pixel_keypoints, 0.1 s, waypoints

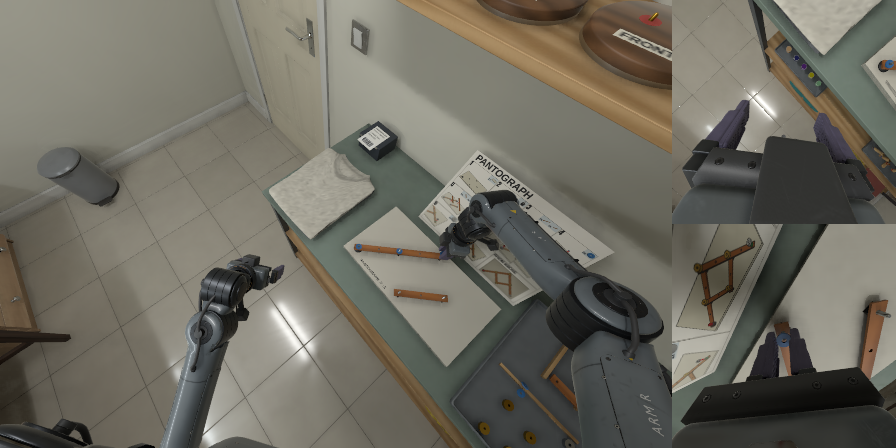R 361 97 843, -1 48 88, -15 87 -47, 19. L -207 120 719, 9 -4 100, 98 21 -8, 94. Base. Camera 864, 0 -43 -90

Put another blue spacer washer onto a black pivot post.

R622520505606537502606549507 L408577500 B500500500
